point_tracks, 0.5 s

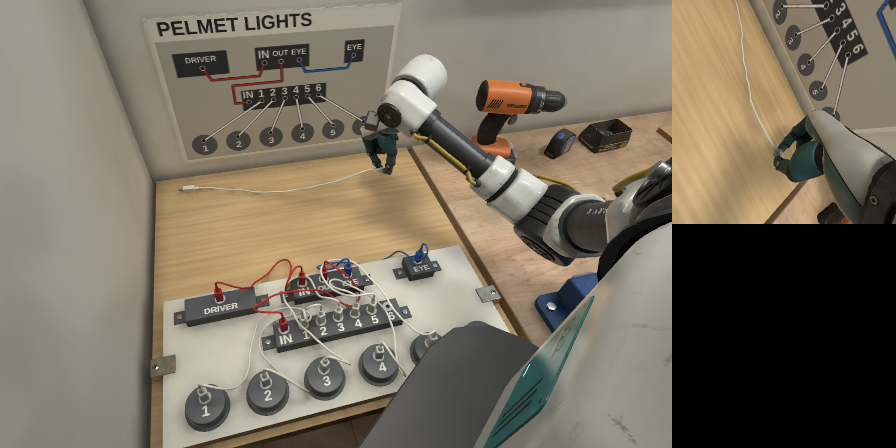R 100 -120 883, 20 75 63, -65 -38 66, 1, tips 14 35 124, 16 57 126, 6 45 63, -10 43 56, -22 42 51. Base. Camera 677, 4 -67 -74
0: (374.5, 113.9, 0.808)
1: (386.2, 167.4, 0.876)
2: (379.0, 164.5, 0.890)
3: (0.014, 0.035, 0.124)
4: (0.016, 0.057, 0.126)
5: (0.006, 0.045, 0.063)
6: (-0.010, 0.043, 0.056)
7: (-0.022, 0.042, 0.051)
base: (0.000, 0.000, 0.000)

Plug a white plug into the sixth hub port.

0: (381.9, 126.8, 0.753)
1: (389.0, 190.1, 0.797)
2: (379.8, 188.7, 0.809)
3: (0.016, 0.046, 0.121)
4: (0.018, 0.045, 0.122)
